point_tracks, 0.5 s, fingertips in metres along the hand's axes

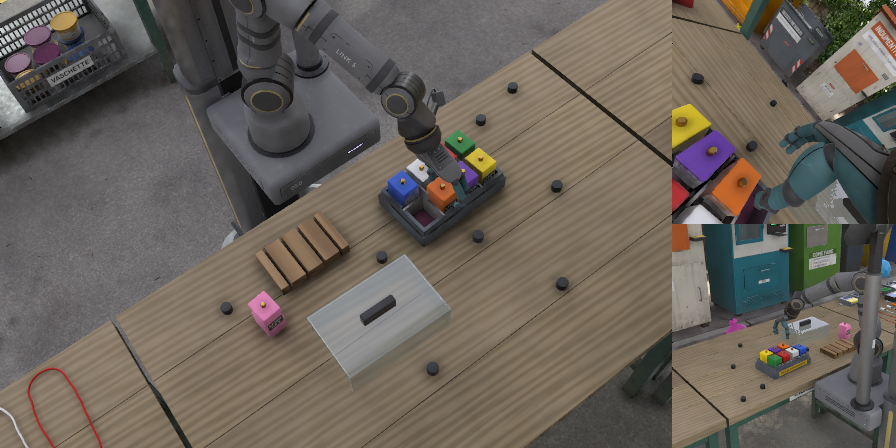R 205 -66 1371, 8 49 87, 63 65 -42, 62, tips 13 2 105, 20 77 105, 6 77 105. Base. Camera 1285, -10 -51 -85
0: (448.7, 150.9, 1.266)
1: (430.0, 174.1, 1.388)
2: (460.3, 201.9, 1.353)
3 thumb: (0.013, 0.002, 0.105)
4 index: (0.020, 0.077, 0.105)
5 middle: (0.006, 0.077, 0.105)
base: (0.000, 0.000, 0.000)

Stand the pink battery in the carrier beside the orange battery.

0: (380.5, 207.3, 1.221)
1: (367.7, 227.0, 1.343)
2: (398.0, 256.8, 1.307)
